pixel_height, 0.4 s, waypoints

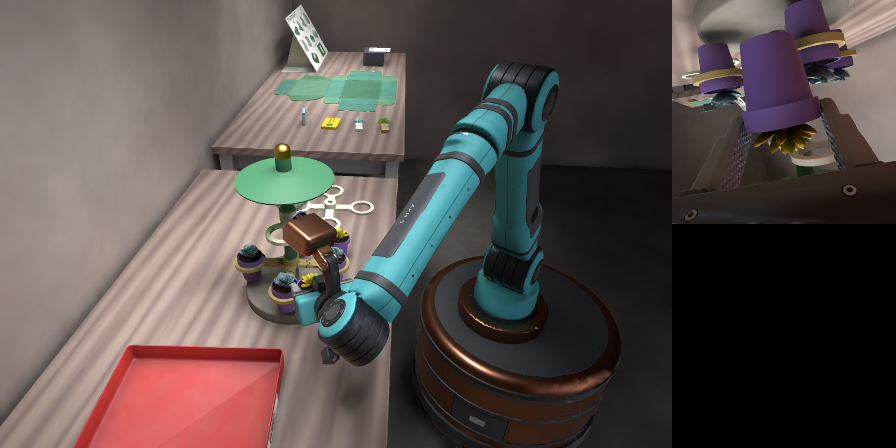R -54 597 678, -33 37 87, -94 0 -35, 57. Base. Camera 747, -1 56 83, 100 1 0

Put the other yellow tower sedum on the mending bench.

R320316069500500500498 B500500500
